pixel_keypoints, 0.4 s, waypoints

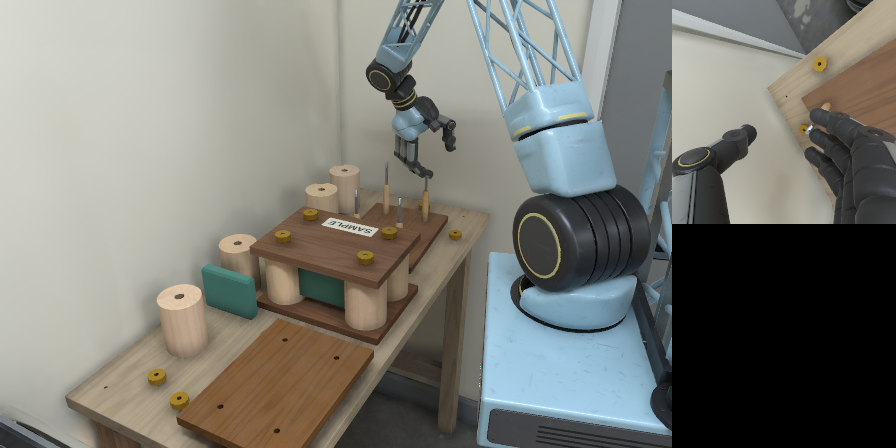R 249 -172 1514, 47 65 60, -78 62 -6, 72, tips 0 -50 176, 30 42 178, 0 45 178, -30 42 178. Base. Camera 754, -3 -88 -47

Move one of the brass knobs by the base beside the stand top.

R583332524608385515578396529t500506499i500494499m500491499r500494499 B500500500
